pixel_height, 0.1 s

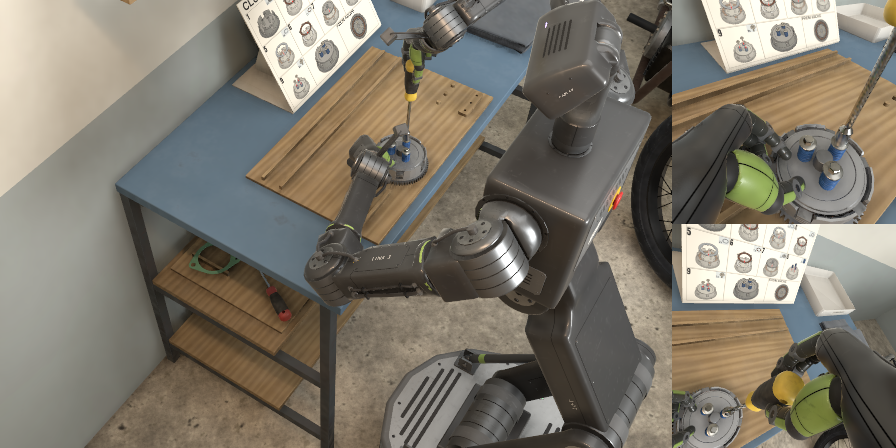R 176 1158 1348, -2 100 0, -17 0 99, 23, tips 15 27 124, 24 65 126, 6 64 125, -9 41 58, -21 41 53. L 129 1376 1306, 51 76 40, 61 0 -79, 11, tips 18 -28 124, 17 -64 125, 7 -44 73, -10 -41 65, -21 -39 59. Base. Camera 1434, 1 78 63, 100 -1 0

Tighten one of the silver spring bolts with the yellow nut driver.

R412071276500556499485t502509498i499495499m500496499r500500500l500500499 L384160049498500500502t497501500i499498501m500500500r500500499l500500500 B500500500
